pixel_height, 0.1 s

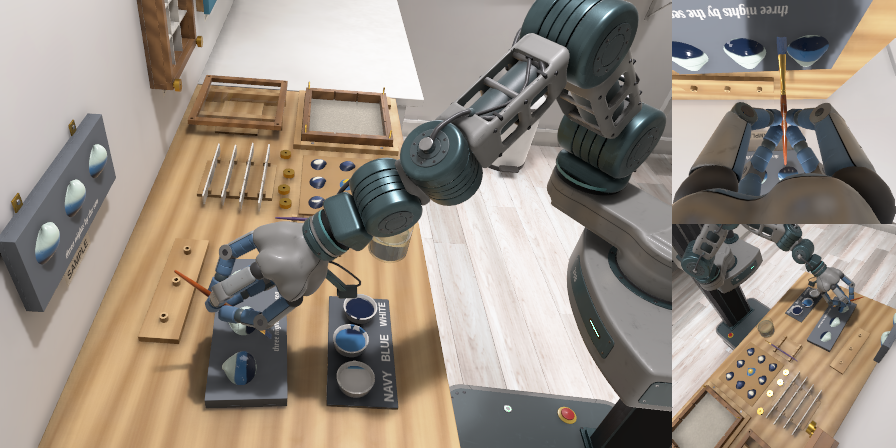R -105 547 478, -74 67 -6, -44 -54 -72, 12, tips 0 -15 156, 15 0 157, 0 17 156, -14 0 157. Base. Camera 670, 5 64 76, 100 -8 0

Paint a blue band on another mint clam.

R261297123500500500488t500507497i488496494m502492496r510496495 B500500500
